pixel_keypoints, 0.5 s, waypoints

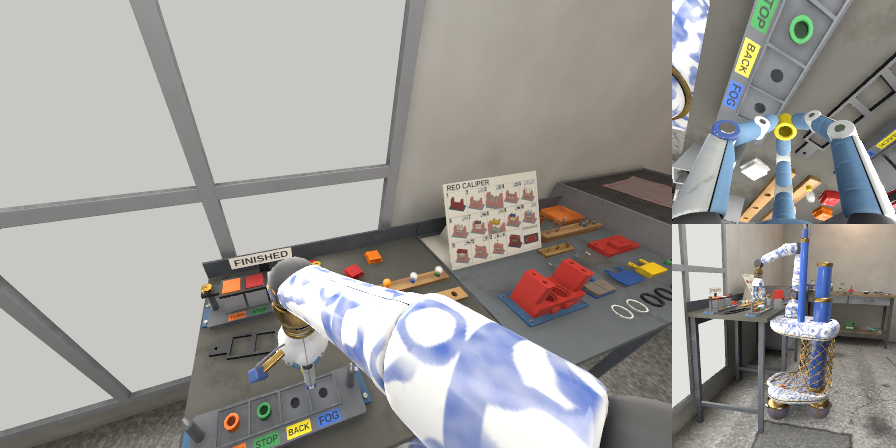R -60 291 488, 1 82 57, -29 -54 79, 19, tips 0 -16 145, 16 9 145, -17 9 146. Base. Head -4 34. Camera 1464, 0 -83 -56

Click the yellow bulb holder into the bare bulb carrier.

R449709456458763471456743450t500518490i476487485m526488483 B500500500
